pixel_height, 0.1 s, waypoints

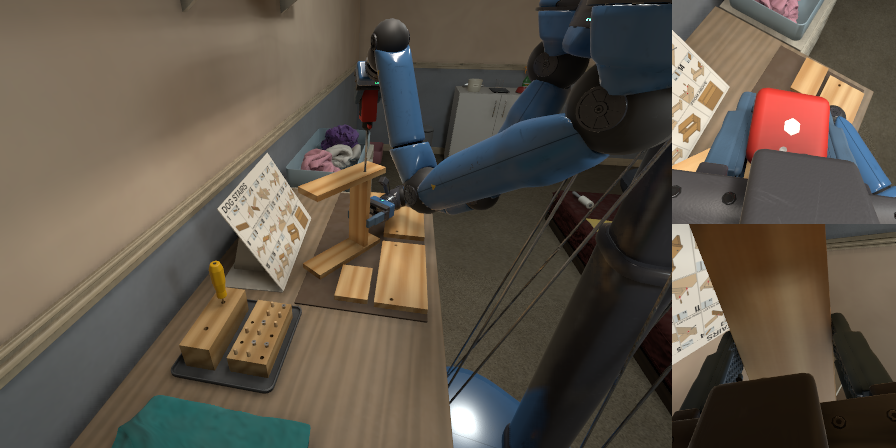R 79 565 966, -72 2 -69, 69 0 -72, 72. L 84 185 964, -12 65 75, 99 0 16, 46. Base. Camera 681, 0 52 85, 100 0 0

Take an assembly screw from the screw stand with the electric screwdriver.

R359217115500500501490 L366101482500499500490 B500500500
